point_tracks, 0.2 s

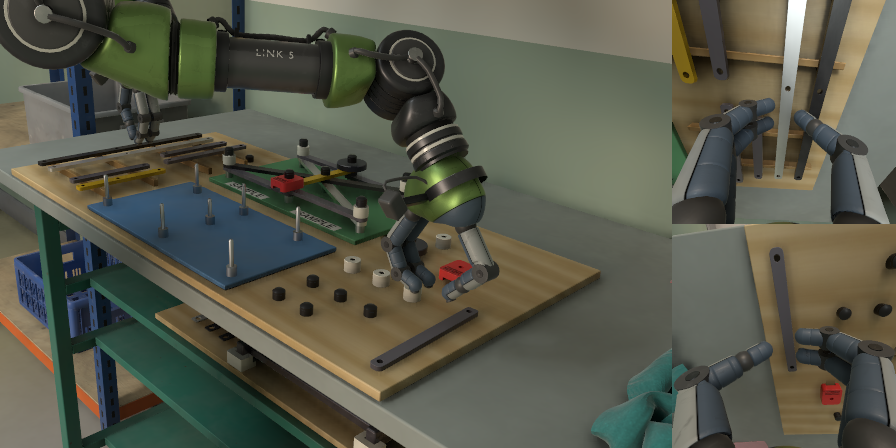R 106 76 799, -5 94 33, -69 -27 67, 22, tips 0 -20 129, 12 19 131, -12 19 131. L -365 -167 1369, -3 93 37, -69 -29 67, 21, tips 0 20 146, 12 -18 147, -12 -18 147. Base. Camera 429, 4 -93 -37
0: (444.4, 186.7, 0.760)
1: (449.1, 300.1, 0.785)
2: (418.9, 287.2, 0.813)
3: (0.000, -0.020, 0.129)
4: (0.012, 0.019, 0.131)
5: (-0.012, 0.019, 0.131)
10: (133.0, 66.9, 1.325)
11: (131.9, 130.1, 1.382)
12: (143.2, 134.7, 1.355)
13: (0.000, 0.020, 0.146)
14: (0.012, -0.018, 0.147)
15: (-0.012, -0.018, 0.147)
base: (0.000, 0.000, 0.000)

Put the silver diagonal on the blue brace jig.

0: (439.3, 209.1, 0.760)
1: (444.5, 319.8, 0.791)
2: (413.7, 306.0, 0.817)
10: (133.1, 67.0, 1.325)
11: (132.0, 130.1, 1.383)
12: (143.3, 134.7, 1.356)
14: (0.012, -0.018, 0.146)
15: (-0.012, -0.018, 0.146)
